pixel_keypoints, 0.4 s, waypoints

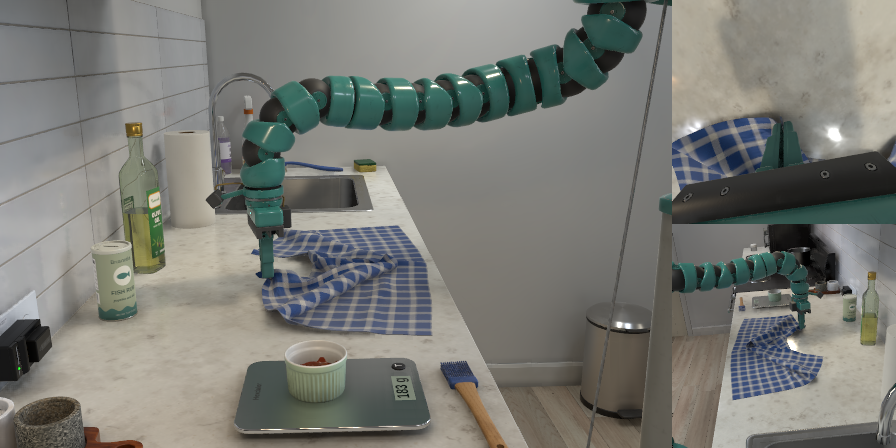R -123 82 1204, 2 97 25, -26 -23 94, 2. Camera 1327, -2 -97 -25

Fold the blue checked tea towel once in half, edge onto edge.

R439460493436560494434556490
